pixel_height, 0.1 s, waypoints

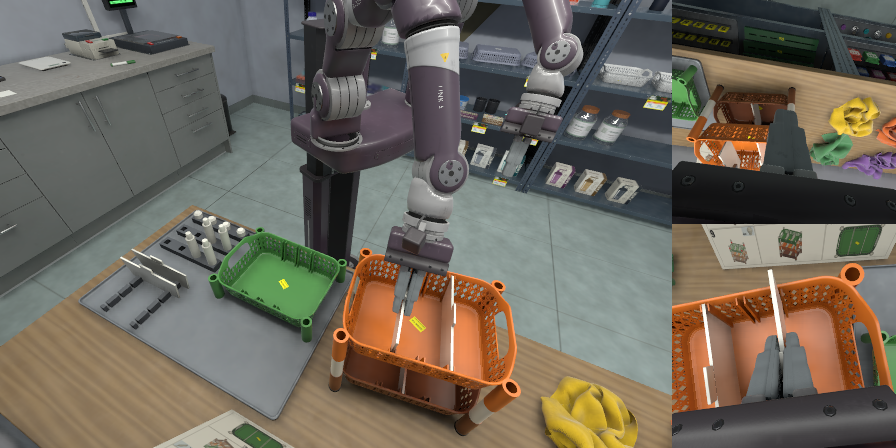R 132 431 274, -15 87 -48, -96 0 29, 8. L 393 341 558, -17 93 -32, 89 0 -45, 0. Base. Camera 680, 3 68 73, 100 -5 0

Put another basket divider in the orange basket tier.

R401306238499501499492 L508170338 B500500501
